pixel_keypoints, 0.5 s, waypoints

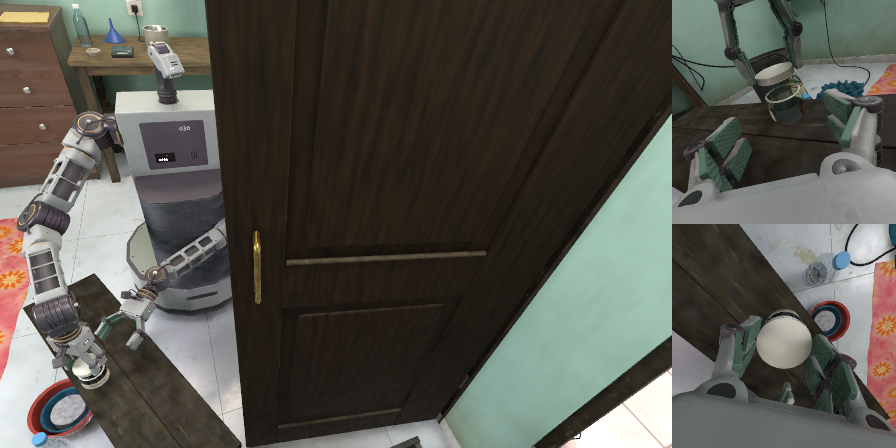R -715 394 1046, -12 76 64, -98 -18 3, 66. L -693 368 1155, -29 75 -59, -96 -26 14, 100. Camera 1562, 12 -76 -64

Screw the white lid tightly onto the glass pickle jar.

R239672516265710515241703515
